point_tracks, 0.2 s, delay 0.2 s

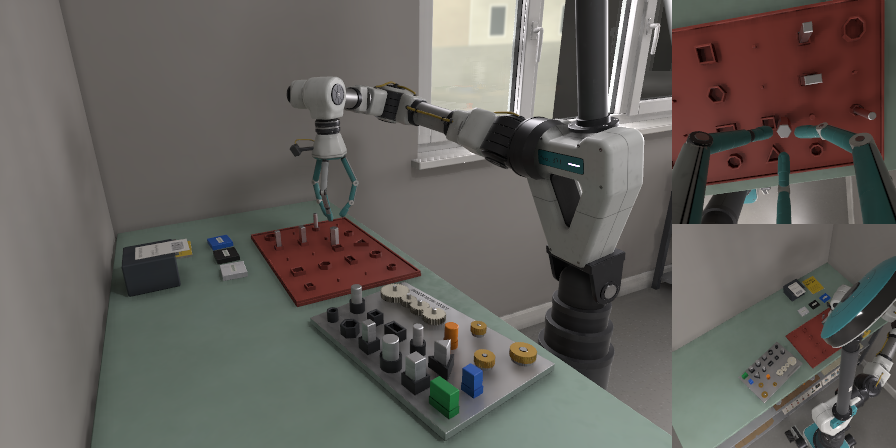R -7 -26 1136, 6 94 34, 28 -35 89, 32, tips 0 -22 199, 19 11 200, -19 11 199. Base. Camera 1301, -5 -94 -34
0: (329.2, 166.0, 1.095)
1: (329.1, 216.0, 1.113)
2: (335.0, 209.4, 1.159)
3: (0.000, -0.022, 0.199)
4: (0.019, 0.011, 0.200)
5: (-0.019, 0.011, 0.199)
base: (0.000, 0.000, 0.000)

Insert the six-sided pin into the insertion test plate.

0: (330.4, 181.4, 1.109)
1: (330.0, 230.6, 1.127)
2: (335.8, 223.6, 1.173)
3: (0.000, -0.023, 0.199)
